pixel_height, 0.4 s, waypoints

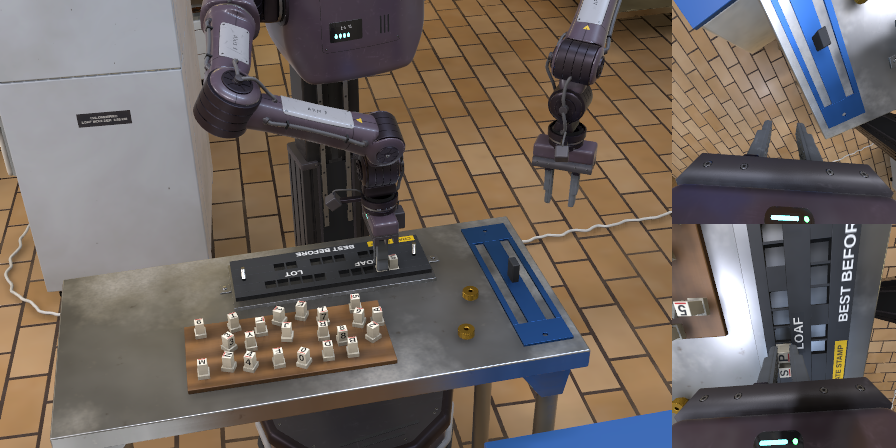R 39 1083 1495, 0 100 -1, -18 1 98, 15. L 389 999 1565, 0 100 0, -92 0 38, 34. Base. Camera 1118, -2 55 83, 100 4 0

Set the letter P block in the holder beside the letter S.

R380260034500500500513 L559197119500500500500 B500500500
